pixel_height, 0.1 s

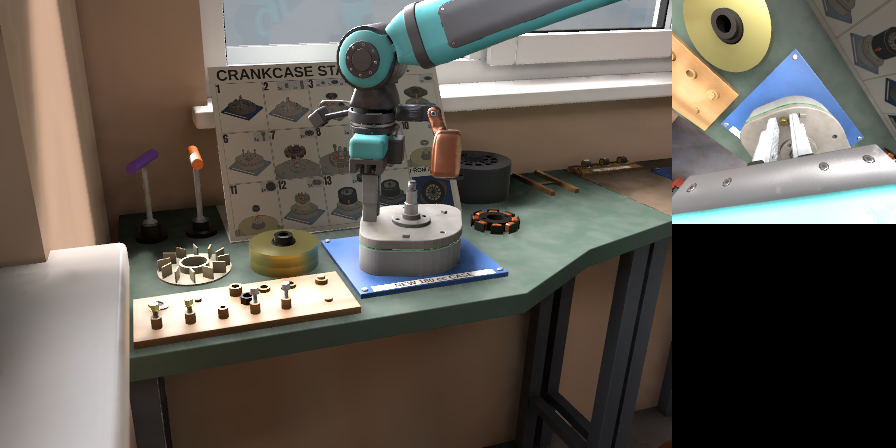R 51 315 867, 0 100 0, 21 0 98, 17. Base. Camera 396, 0 36 93, 100 1 0

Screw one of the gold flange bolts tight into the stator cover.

R370209080500492500507 B500500500
